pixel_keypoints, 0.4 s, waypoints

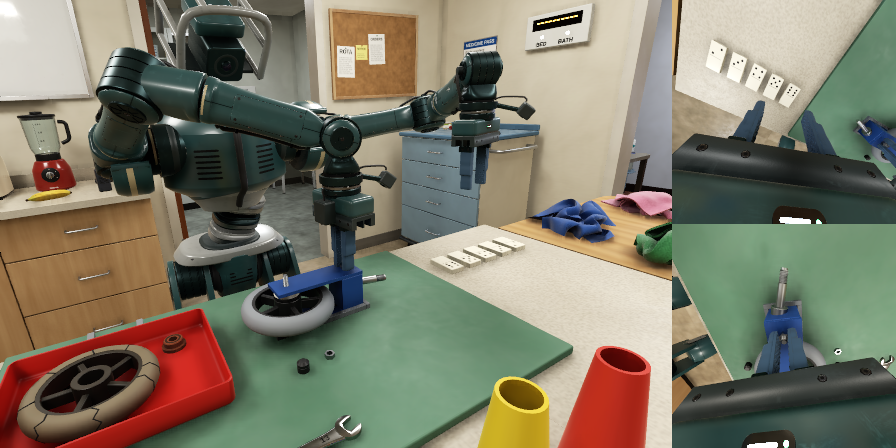R 14 63 637, 4 95 31, 59 23 -78, 12. L 278 -88 751, 5 95 31, -70 25 -66, 53. Base. Camera 360, -5 -95 -31

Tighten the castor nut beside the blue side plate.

R504452503498546512516559494 L639342501 B500500500
